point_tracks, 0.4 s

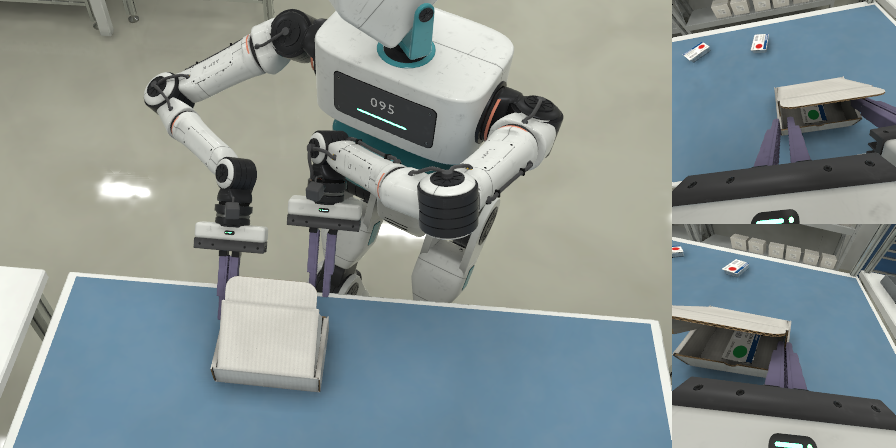R -205 166 1362, -8 100 4, -100 -8 3, 2. L -31 118 1340, -8 97 22, -99 -10 8, 14. Base. Camera 1270, -1 -60 -80
0: (229.6, 248.0, 1.356)
1: (230.5, 312.7, 1.361)
2: (218.8, 311.7, 1.362)
10: (323.1, 223.9, 1.314)
11: (309.1, 286.7, 1.341)
12: (327.5, 288.6, 1.339)
base: (0.000, 0.000, 0.000)

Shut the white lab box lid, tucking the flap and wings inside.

0: (229.5, 248.0, 1.357)
1: (230.0, 312.6, 1.361)
2: (219.3, 311.7, 1.362)
10: (300.6, 205.5, 1.241)
11: (285.8, 264.0, 1.301)
12: (312.5, 266.6, 1.297)
